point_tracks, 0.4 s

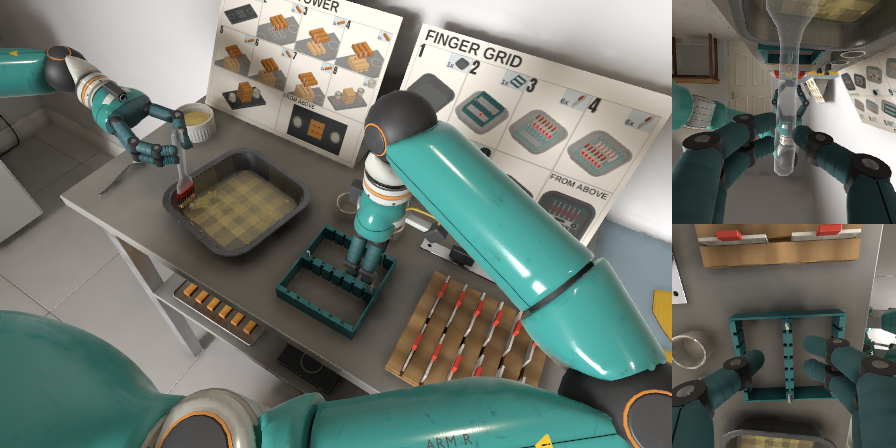R 55 49 580, -4 62 78, -51 66 -55, 33, tips 0 -26 146, 12 24 147, -12 24 147. L -254 -122 631, 82 57 -10, 53 -67 53, 12, tips 0 16 145, 12 -13 146, -12 -13 146. Camera 594, 4 -62 -78
0: (383.7, 202.4, 0.486)
1: (380.4, 244.2, 0.595)
2: (363.8, 269.7, 0.566)
3: (0.000, -0.026, 0.146)
4: (0.012, 0.024, 0.147)
5: (-0.012, 0.024, 0.147)
10: (117.8, 106.0, 0.643)
11: (182.6, 141.0, 0.640)
12: (167.9, 152.3, 0.623)
13: (0.000, 0.016, 0.145)
14: (0.012, -0.013, 0.146)
15: (-0.012, -0.013, 0.146)

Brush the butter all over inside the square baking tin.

0: (383.4, 202.4, 0.486)
1: (380.2, 244.1, 0.595)
2: (363.5, 269.8, 0.566)
10: (105.0, 117.7, 0.625)
11: (168.8, 155.7, 0.617)
12: (159.0, 163.2, 0.607)
13: (0.000, -0.012, 0.130)
14: (0.012, 0.007, 0.136)
15: (-0.012, 0.011, 0.133)
